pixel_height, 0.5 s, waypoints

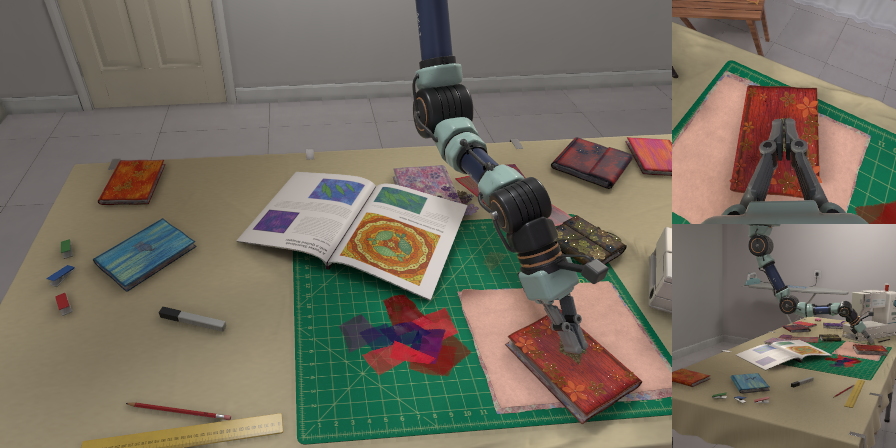R 368 679 499, 38 74 -56, -83 0 -56, 1. Camera 750, -1 65 76, 100 1 0

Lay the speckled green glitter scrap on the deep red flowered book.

R569350050500500500499
